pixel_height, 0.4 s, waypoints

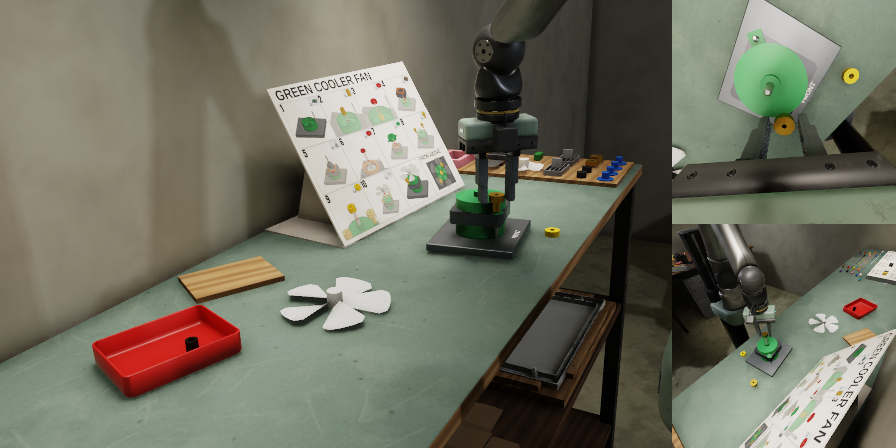R 235 309 998, 0 100 0, 99 0 11, 33. Base. Camera 404, -2 33 95, 100 7 0

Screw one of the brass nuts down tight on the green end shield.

R495193094500399500500 B500500500
